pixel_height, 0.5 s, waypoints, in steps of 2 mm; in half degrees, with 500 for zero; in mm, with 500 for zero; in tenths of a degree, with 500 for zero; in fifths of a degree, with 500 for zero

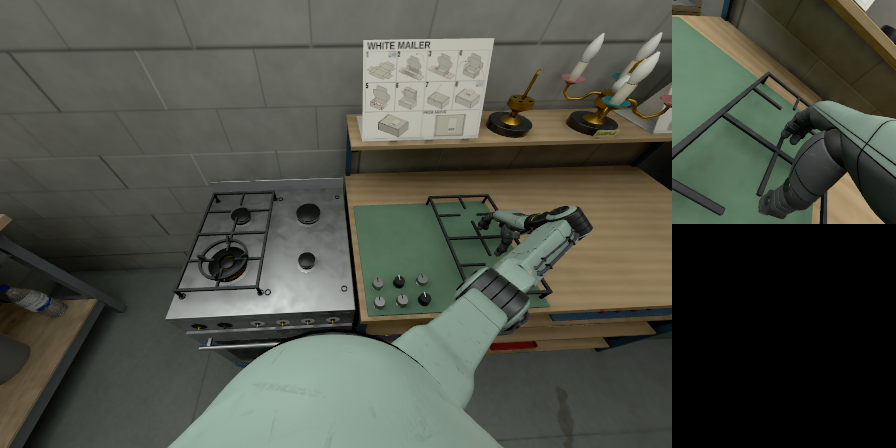R 549 684 504, 0 100 0, -5 0 100, 93, tips 20 0 149, 30 112 150, 8 112 150, -13 48 80. Base. Head -1 50. Camera 1641, 0 77 64, 100 0 0

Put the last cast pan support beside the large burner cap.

R485243463500500500501t500500500i500501501m500500501r500500499 B500500499
